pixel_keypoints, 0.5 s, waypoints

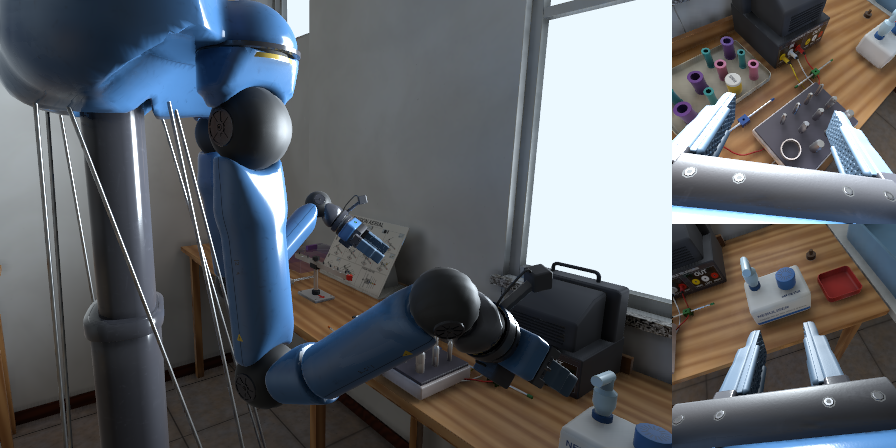R 281 198 567, 73 51 45, 43 17 -89, 40. L 125 80 1195, 79 61 -9, -24 17 -95, 94. Base. Camera 578, 1 -98 -18

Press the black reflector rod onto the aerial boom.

R659669501 L510507513542550534545540502
